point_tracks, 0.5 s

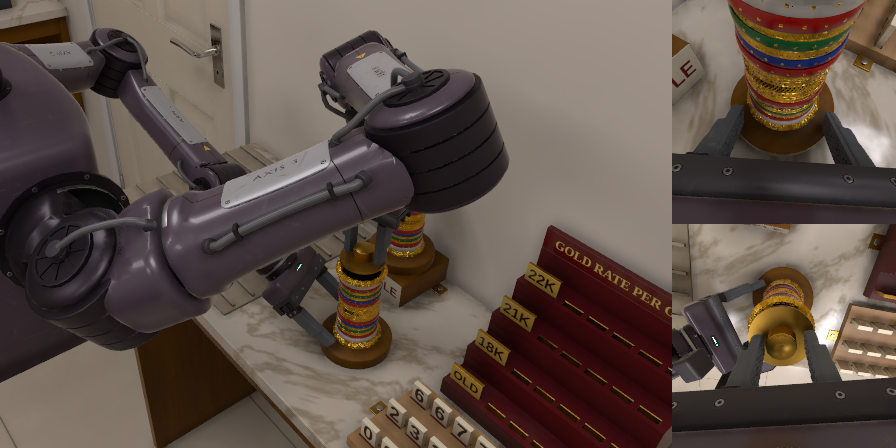R 42 35 946, -5 79 61, 83 37 -42, 39. L 1 152 1052, 69 70 18, -37 56 -74, 77. Base. Camera 797, 5 -79 -61
0: (371.0, 177.8, 0.873)
1: (347.1, 239.7, 0.959)
2: (382.0, 255.7, 0.934)
10: (282.9, 266.7, 1.030)
11: (324.1, 339.8, 1.016)
12: (346.8, 299.0, 1.088)
base: (0.000, 0.000, 0.000)

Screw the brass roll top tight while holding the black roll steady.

0: (370.9, 177.0, 0.871)
1: (344.4, 249.2, 0.939)
2: (384.2, 244.4, 0.951)
10: (283.3, 268.4, 1.033)
11: (324.0, 341.5, 1.020)
12: (346.4, 301.0, 1.092)
